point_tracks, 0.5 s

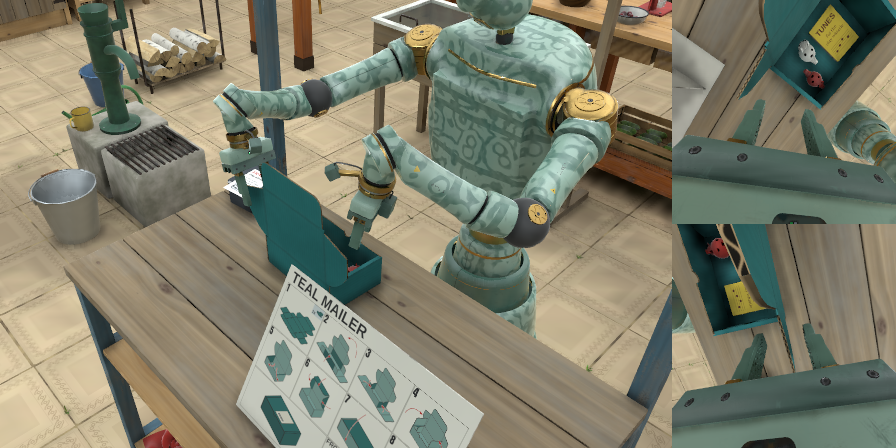R -176 -63 1436, 19 91 37, -77 37 -52, 48. L 49 20 1271, -18 71 68, 41 -57 71, 48. Base. Camera 1001, -1 -80 -61
0: (243.9, 143.9, 1.392)
1: (269.3, 189.7, 1.454)
2: (244.3, 200.2, 1.419)
10: (373.2, 187.7, 1.189)
11: (366.3, 223.3, 1.295)
12: (353.1, 243.0, 1.246)
base: (0.000, 0.000, 0.000)

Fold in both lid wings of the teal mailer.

0: (243.8, 144.0, 1.392)
1: (269.1, 189.7, 1.454)
2: (244.1, 200.2, 1.419)
10: (354.4, 204.2, 1.157)
11: (352.9, 235.6, 1.266)
12: (327.1, 250.1, 1.231)
